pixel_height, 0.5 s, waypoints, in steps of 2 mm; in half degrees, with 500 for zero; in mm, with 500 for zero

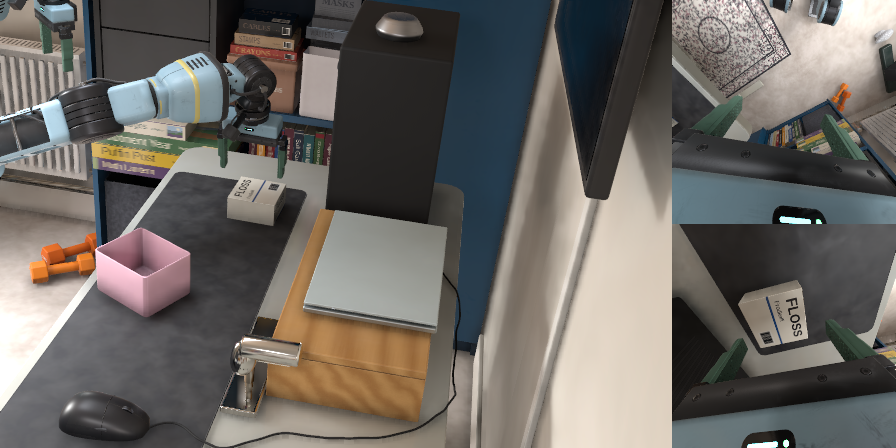R -101 814 1608, 2 98 18, -98 -2 19, 110. L -544 690 1812, 0 100 0, -58 0 81, 110. Camera 1688, 4 50 86, 100 -9 0

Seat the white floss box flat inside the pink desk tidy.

R258170429501499499500 L056056499
